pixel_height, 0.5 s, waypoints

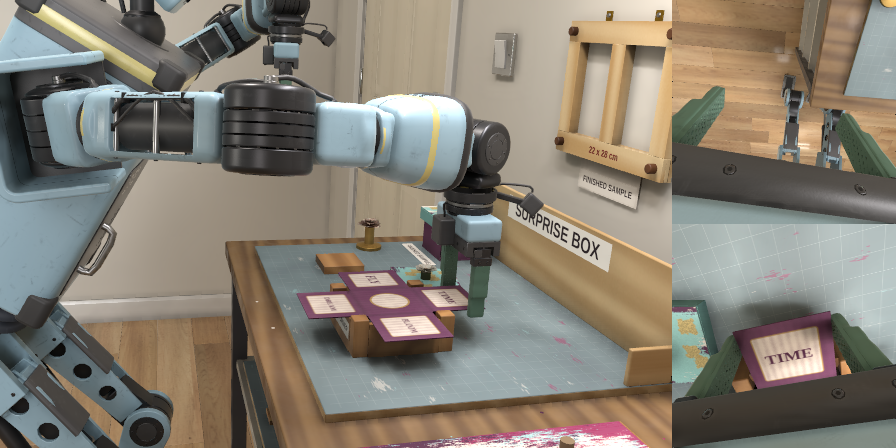R 189 349 911, 1 100 0, 23 0 -97, 86. L -97 154 1425, 0 100 0, 9 0 -100, 110. Base. Camera 412, 1 27 96, 100 -4 0

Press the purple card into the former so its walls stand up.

R460289070500500500515 B500500500
